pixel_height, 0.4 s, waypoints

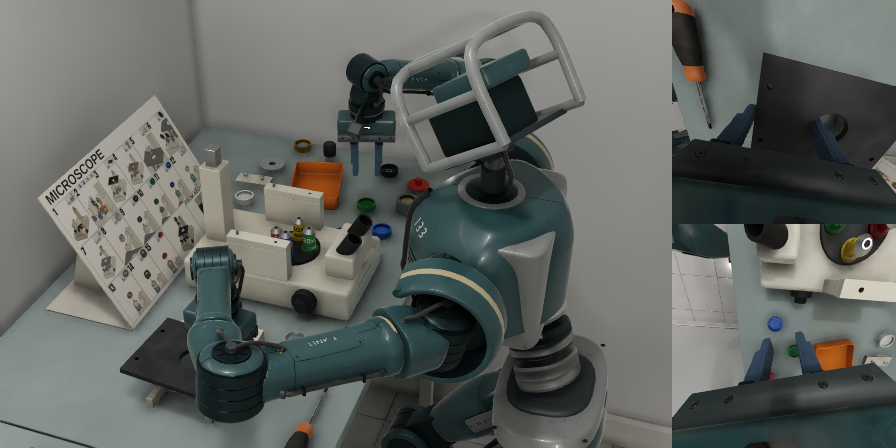R 48 978 1621, 0 100 1, -100 0 4, 32. L -197 1080 1161, 1 100 0, -90 1 43, 75. Base. Camera 1161, -1 56 83, 100 1 0

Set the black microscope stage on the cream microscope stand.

R366168183500500500500 L244305163500549501490 B500500500
